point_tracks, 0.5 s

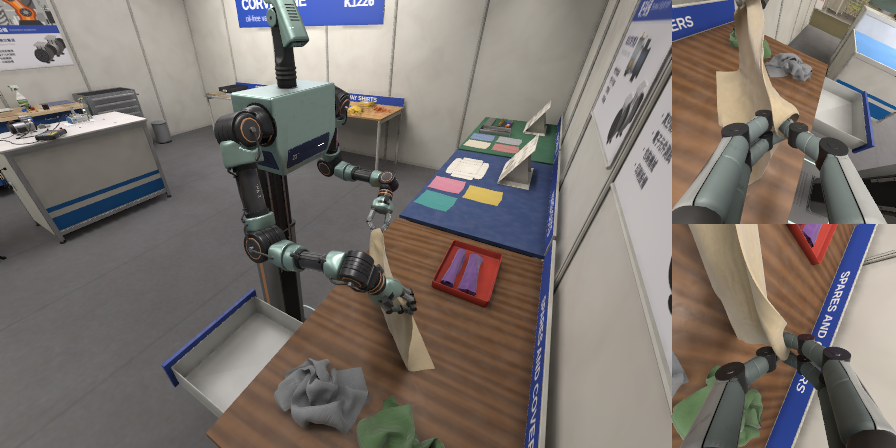R 199 236 838, 64 55 54, 76 -56 -33, 0, tips 0 -6 146, 12 4 146, -12 4 147. L 153 29 1157, -29 88 -39, -96 -28 7, 0, tips 0 2 145, 12 -4 148, -12 -2 146. Base. Camera 1716, -2 -84 -55
0: (382.3, 288.7, 0.773)
1: (403.1, 309.0, 0.841)
2: (409.1, 305.6, 0.835)
3: (0.000, -0.006, 0.146)
4: (0.012, 0.004, 0.146)
5: (-0.012, 0.004, 0.147)
10: (381.8, 204.0, 1.204)
11: (372.2, 229.7, 1.158)
12: (377.2, 231.2, 1.156)
13: (0.000, 0.002, 0.145)
14: (0.012, -0.004, 0.148)
15: (-0.012, -0.002, 0.146)
base: (0.000, 0.000, 0.000)

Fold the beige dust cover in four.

0: (369.9, 298.1, 0.790)
1: (389.9, 318.9, 0.857)
2: (395.8, 315.7, 0.851)
3: (0.000, 0.020, 0.130)
4: (0.012, -0.016, 0.135)
5: (-0.012, -0.017, 0.134)
10: (374.5, 213.0, 1.221)
11: (363.4, 238.0, 1.175)
12: (368.3, 239.7, 1.173)
13: (0.000, -0.024, 0.128)
14: (0.012, 0.020, 0.135)
15: (-0.012, 0.018, 0.135)
